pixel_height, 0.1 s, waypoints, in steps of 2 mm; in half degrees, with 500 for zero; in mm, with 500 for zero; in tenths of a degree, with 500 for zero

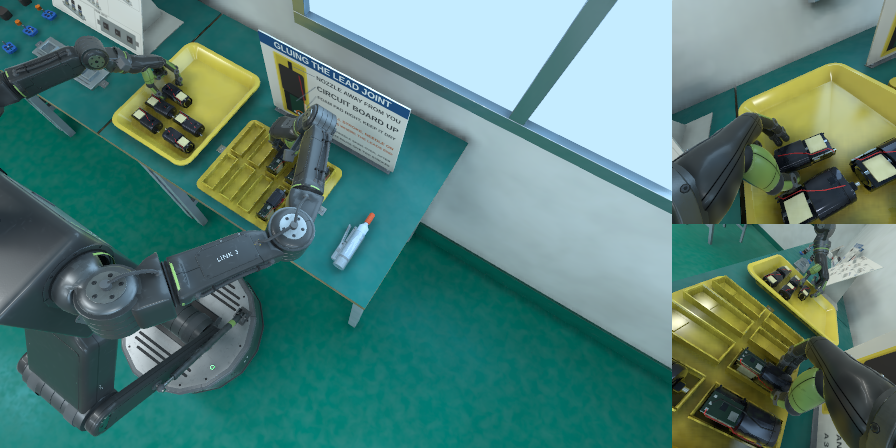R -137 955 594, -2 100 2, -84 -3 53, 27, tips 15 25 124, 24 67 125, 6 67 125, -10 43 56, -22 42 51. L -501 969 816, 28 94 -20, -58 0 -81, 48, tips 15 -15 125, 24 -78 125, 7 -78 125, -10 -40 66, -21 -40 59. Base. Camera 1797, 0 93 36, 100 0 0

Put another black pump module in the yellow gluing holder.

R285148421500500500499t500499500i500501500m500501500r500500500l501500500 L170087414499499500491t500494500i500503500m500504500r500500500l500500500 B500500500
